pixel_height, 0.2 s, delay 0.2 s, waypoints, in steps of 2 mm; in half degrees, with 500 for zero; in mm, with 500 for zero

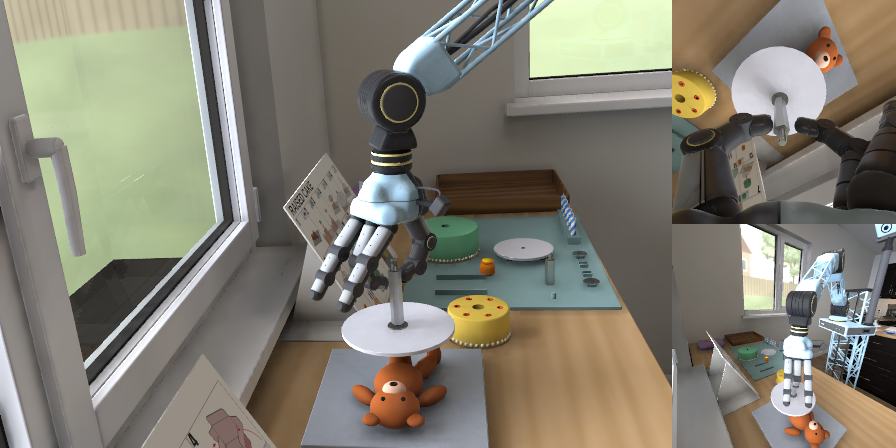R 51 429 1002, -5 100 -3, -76 -6 -65, 26, tips 0 -26 158, 30 124 157, 0 23 160, -30 125 157. Camera 1398, -3 31 95, 100 9 0

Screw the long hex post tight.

R394283484500414499500t500500500i500499500m500500500r500500500
